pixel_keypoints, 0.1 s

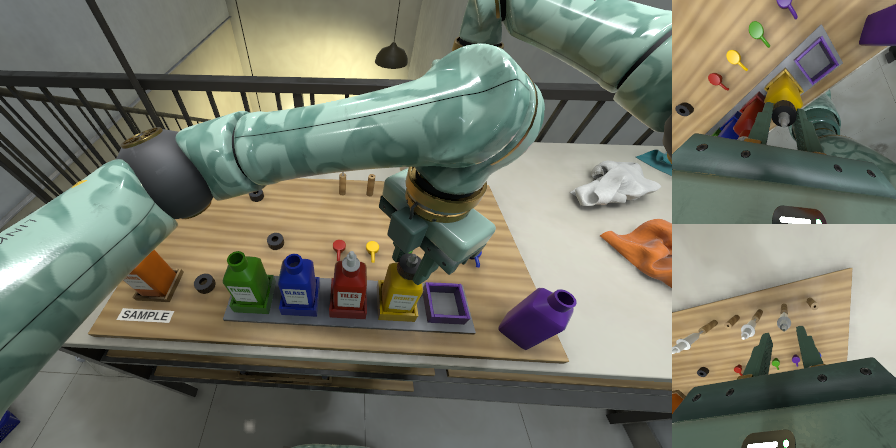R 210 -171 514, 0 64 77, 100 4 -3, 35. L 101 53 362, 0 64 77, 55 64 -54, 31. Base. Head 2 50. Camera 464, 0 -64 -77

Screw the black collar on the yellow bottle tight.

R633262501 L598466506577580506570540503 B500500500
